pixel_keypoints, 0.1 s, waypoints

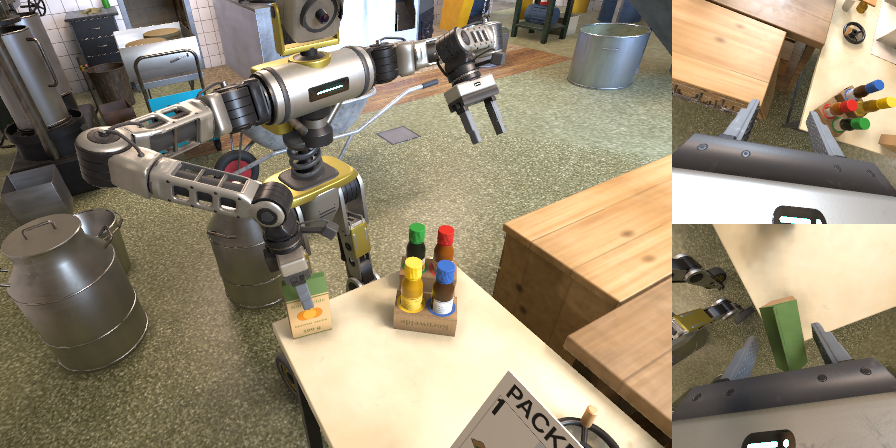R -66 127 818, 20 77 61, 27 56 -78, 74. L 339 -202 921, 39 92 4, -84 37 -40, 66. Base. Camera 696, -7 -80 -59

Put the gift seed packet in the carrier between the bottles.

R451531504462575504472623503 L629289501636372501663356501 B500500500
